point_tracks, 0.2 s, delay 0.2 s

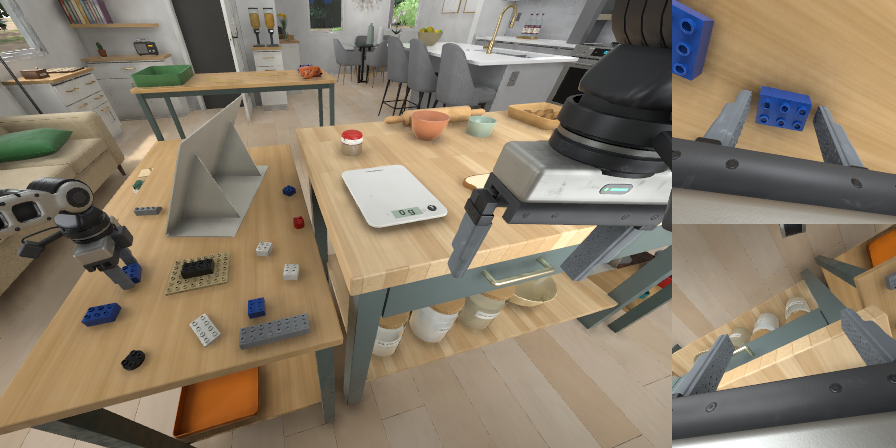R 187 42 248, 0 76 65, -100 -2 2, 110. L -476 110 553, 0 76 65, -47 -58 67, 64. Base. Camera 462, 0 -76 -65
0: (600.0, 153.2, 0.170)
1: (581.3, 265.4, 0.246)
2: (452.7, 262.6, 0.249)
10: (93.6, 232.6, 0.475)
11: (129.3, 258.6, 0.582)
12: (125.4, 284.7, 0.525)
base: (0.000, 0.000, 0.000)

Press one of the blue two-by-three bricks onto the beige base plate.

0: (599.9, 153.3, 0.170)
1: (581.2, 265.4, 0.247)
2: (452.7, 262.6, 0.249)
10: (93.5, 232.2, 0.475)
11: (128.7, 262.3, 0.572)
12: (126.0, 279.7, 0.534)
